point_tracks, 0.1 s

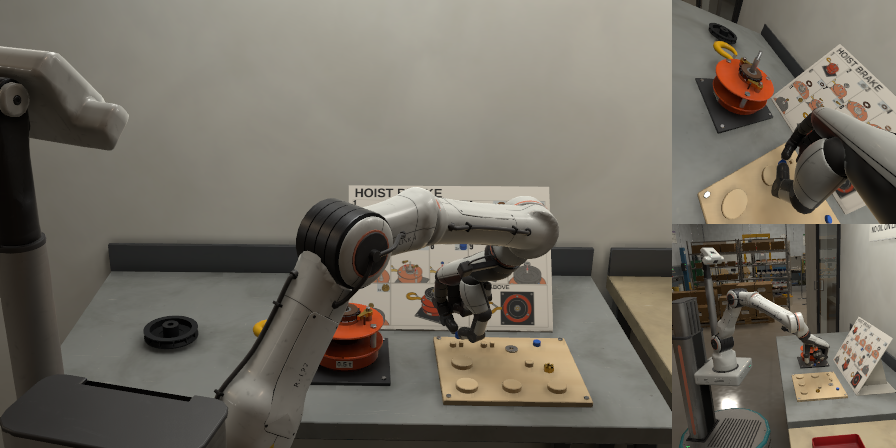R 228 207 1559, 1 93 36, -50 -31 81, 0, tips 24 51 154, 26 80 156, 9 62 94, -14 59 84, -31 58 76. Base. Camera 1648, 0 -93 -36
0: (461.1, 275.8, 1.515)
1: (461.6, 336.9, 1.551)
2: (454.9, 332.4, 1.567)
3: (0.024, 0.051, 0.154)
4: (0.026, 0.080, 0.156)
5: (0.009, 0.062, 0.094)
6: (-0.014, 0.059, 0.084)
7: (-0.031, 0.058, 0.076)
base: (0.000, 0.000, 0.000)

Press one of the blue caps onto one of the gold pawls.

0: (434.7, 261.8, 1.515)
1: (435.4, 323.3, 1.550)
2: (429.4, 318.8, 1.567)
3: (0.025, 0.055, 0.153)
4: (0.027, 0.076, 0.154)
5: (0.009, 0.063, 0.091)
6: (-0.015, 0.060, 0.081)
7: (-0.031, 0.059, 0.074)
